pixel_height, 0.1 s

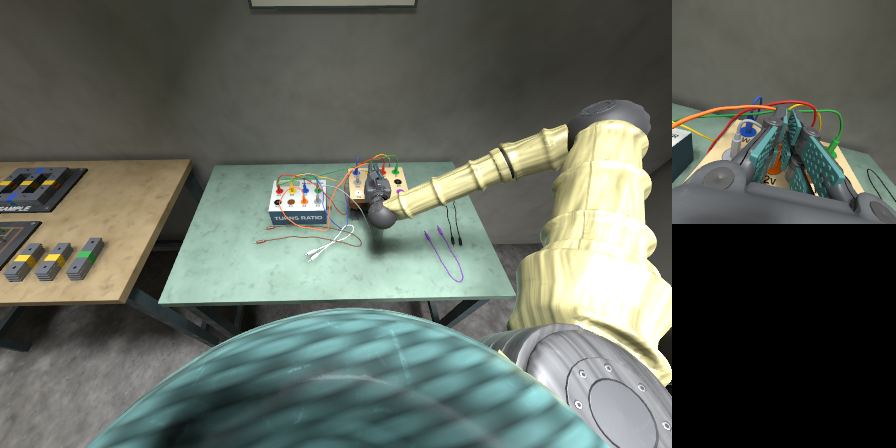R 134 602 697, -2 12 99, 100 1 2, 5. Base. Head -16 53. Camera 810, 0 80 60, 100 0 0

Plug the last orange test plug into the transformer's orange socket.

R372171206500500500495 E500500
